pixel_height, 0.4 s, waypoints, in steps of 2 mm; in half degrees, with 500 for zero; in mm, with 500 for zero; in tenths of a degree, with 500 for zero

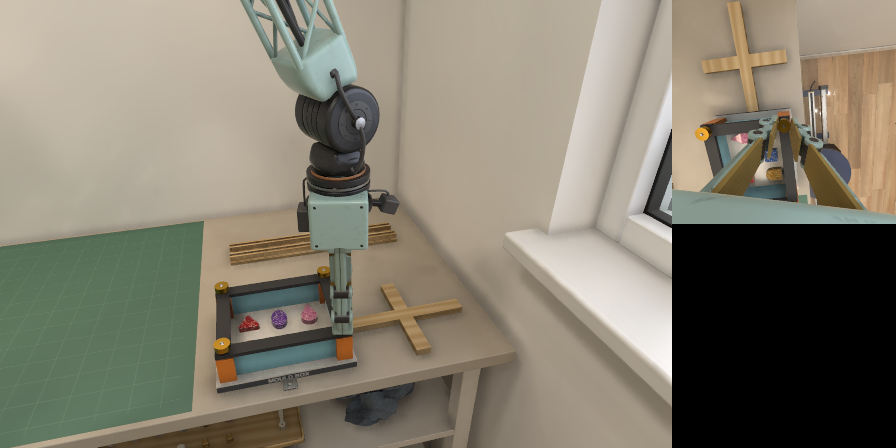R -3 498 585, 0 100 0, -2 0 -100, 24. Base. Camera 1404, -1 48 87, 100 3 0

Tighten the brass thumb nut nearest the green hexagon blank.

R341314453500575500476 B500500500
